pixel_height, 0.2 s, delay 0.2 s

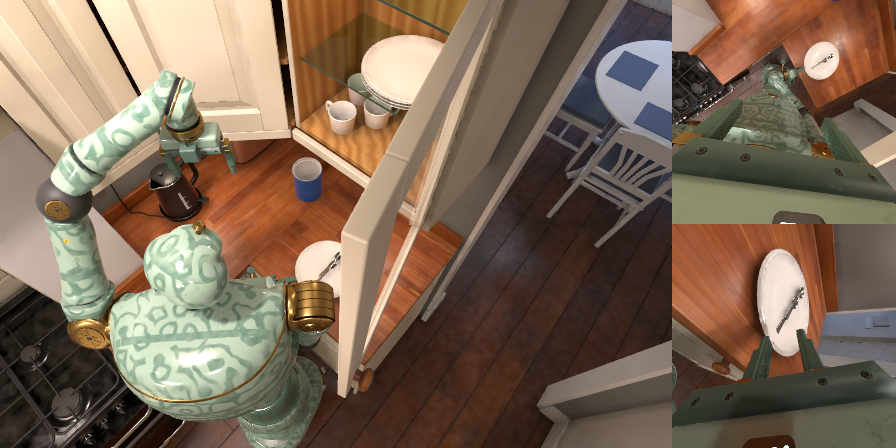R -169 1421 577, 74 48 46, 42 -88 24, 35. L -288 724 562, 0 100 0, 100 0 7, 110. Camera 1503, 0 86 50, 100 0 0

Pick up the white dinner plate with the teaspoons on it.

R293283042506500492500 L204168778500500500500
